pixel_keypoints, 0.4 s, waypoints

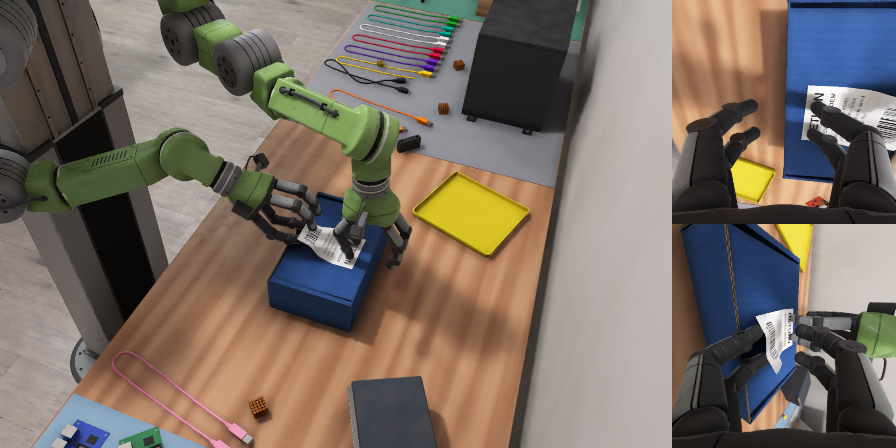R -52 0 1072, 84 47 27, 50 -49 -72, 35, tips 18 -31 145, 18 20 145, -18 20 145, -18 -25 145. L 66 48 1060, 6 71 70, -93 -20 29, 58, tips 18 37 147, 18 -37 147, -18 -37 146, -18 37 146. Base. Camera 891, 3 -69 -72

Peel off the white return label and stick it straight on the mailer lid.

R412448500467501488472493512t500525495i500473491m500472491r500531490 L532477516513541515556555514t500504501i500500500m500500500r500506502 B500500500
